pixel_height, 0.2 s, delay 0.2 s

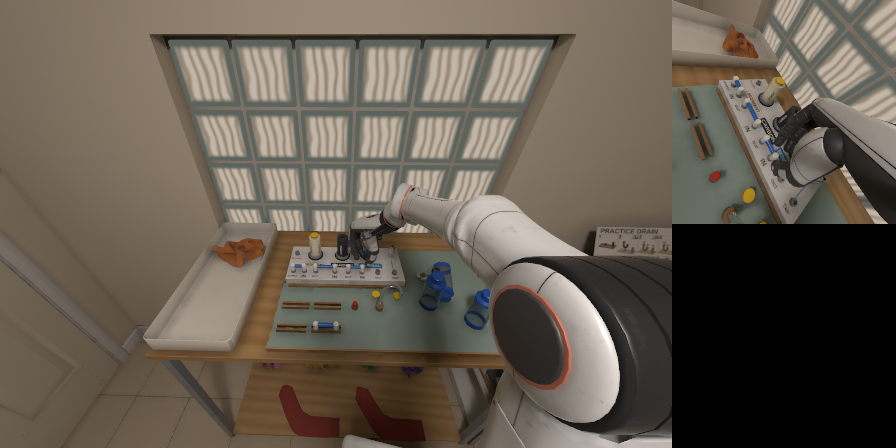R 93 547 572, 3 100 -3, -52 4 85, 25, tips 21 43 177, 34 89 178, 9 90 178, -14 57 94, -30 56 85. Base. Camera 697, 0 58 81, 100 0 0

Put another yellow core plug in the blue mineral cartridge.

R366257156501466501503t500498500i500501500m500500500r500500499l499500500 B500500500
